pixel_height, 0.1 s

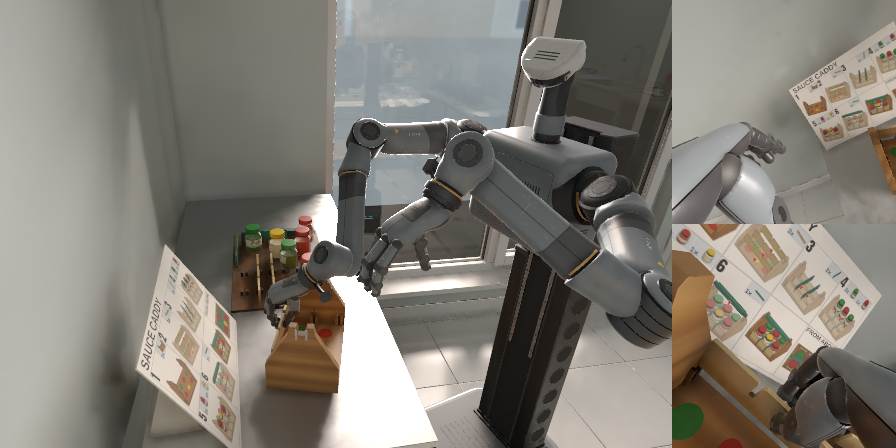R -117 717 882, -7 99 8, -100 -7 2, 1, tips 17 38 124, 24 56 124, 6 55 125, -14 43 57. L 113 413 647, 0 100 0, 90 0 43, 96, tips 17 13 122, 29 -106 123, 6 -107 125, -18 -107 121. Camera 811, 1 45 89, 100 -2 0

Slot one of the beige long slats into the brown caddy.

R281325083500500500499t502516494i499492497m500492496r500500500 L396270398
